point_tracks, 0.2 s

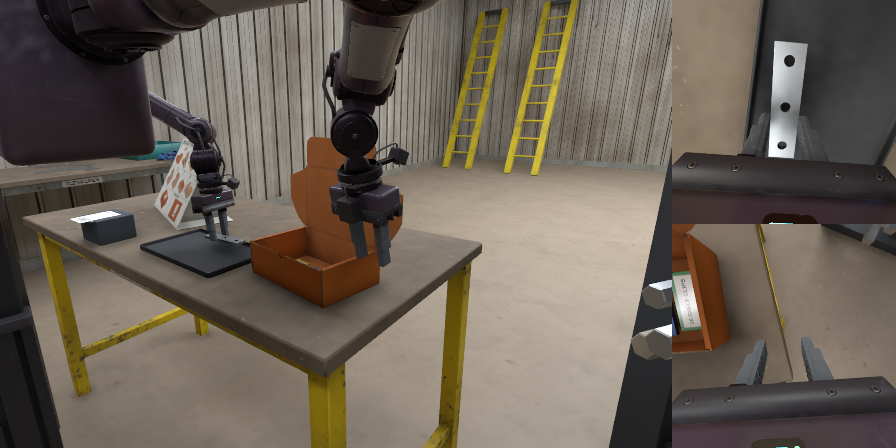R 61 50 676, 17 90 41, 68 19 -70, 40. L -331 30 1145, 11 97 22, -55 25 -80, 32. Base. Camera 1181, -2 -96 -28
0: (361.1, 185.9, 0.627)
1: (358.5, 248.9, 0.697)
2: (385.3, 257.6, 0.655)
10: (210.6, 191.7, 1.118)
11: (210.9, 236.0, 1.125)
12: (225.2, 231.1, 1.166)
base: (0.000, 0.000, 0.000)

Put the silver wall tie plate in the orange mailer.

0: (360.9, 185.8, 0.626)
1: (358.2, 248.8, 0.696)
2: (385.1, 257.5, 0.654)
10: (213.0, 179.7, 1.093)
11: (215.5, 224.6, 1.103)
12: (226.2, 220.7, 1.138)
